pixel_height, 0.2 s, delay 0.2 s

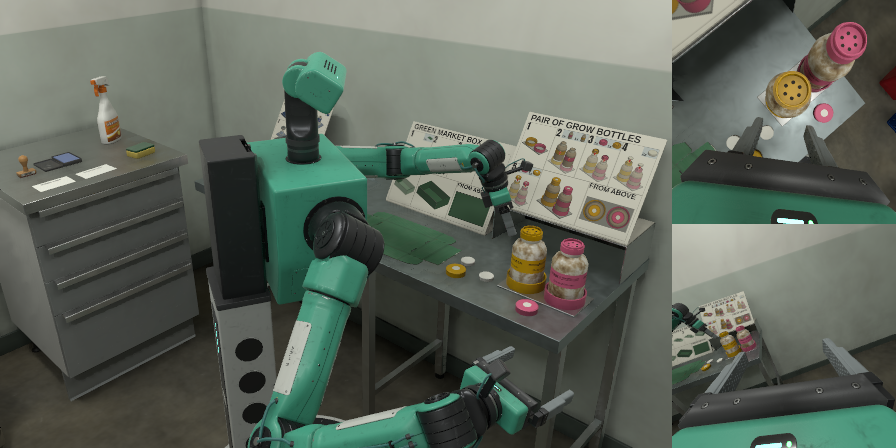R 313 702 848, 80 7 60, 59 12 -80, 110. L 448 781 1560, 36 93 -3, -8 0 -100, 61. Base. Camera 968, -1 44 90, 100 2 0

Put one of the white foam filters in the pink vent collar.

R535374266500500500500 L488245110500496501500 B500500500
